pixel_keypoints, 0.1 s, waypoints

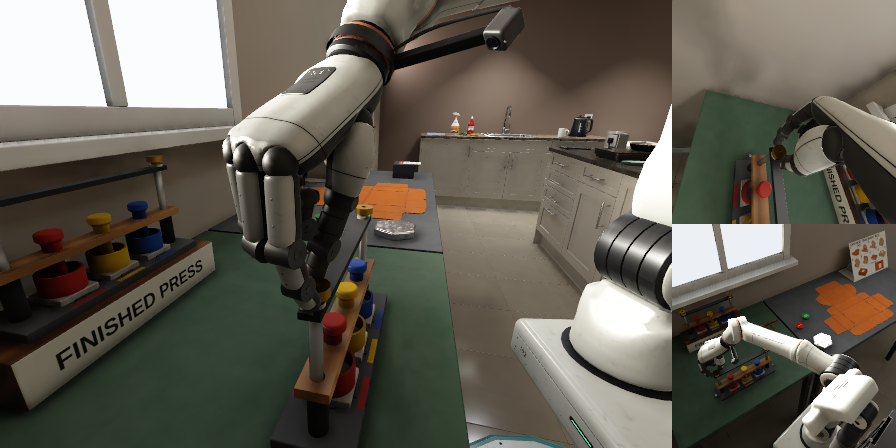R -21 49 295, -1 95 33, -70 23 -68, 0, tips 5 52 177, 36 85 178, 9 63 98, -14 59 88, -31 57 79. Base. Camera 337, 0 -95 -33

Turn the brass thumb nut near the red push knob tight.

R472375505483574497470583507t512503498i492496497m500500499r500500498l500500500 B500500500
